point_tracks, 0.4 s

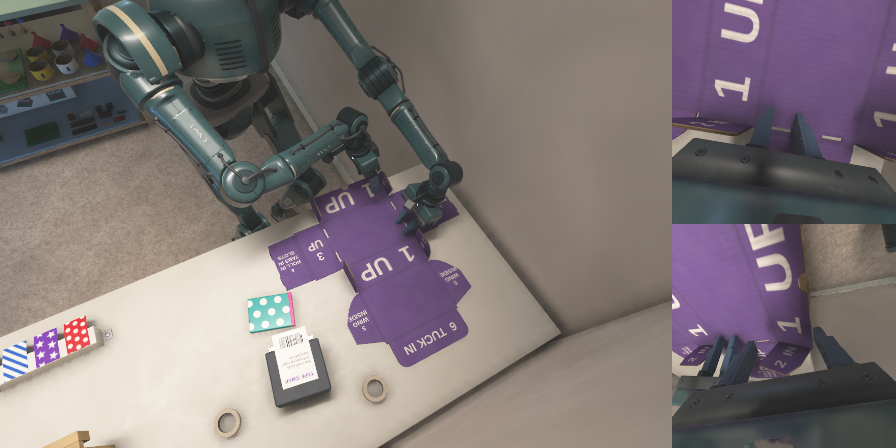R 91 -125 1036, 26 55 80, -42 -68 60, 78. L 188 5 1029, -35 58 73, -42 -80 43, 28. Base. Camera 915, 4 -48 -88
0: (358.5, 148.4, 0.941)
1: (375.8, 189.5, 1.007)
2: (359.2, 168.4, 1.066)
10: (425.3, 197.7, 0.941)
11: (398.1, 218.1, 1.039)
12: (406.7, 231.9, 1.018)
base: (0.000, 0.000, 0.000)

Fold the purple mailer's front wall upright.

0: (356.5, 159.2, 0.982)
1: (372.8, 197.8, 1.050)
2: (357.0, 176.6, 1.108)
10: (422.4, 199.6, 0.956)
11: (395.4, 218.9, 1.055)
12: (404.1, 233.0, 1.034)
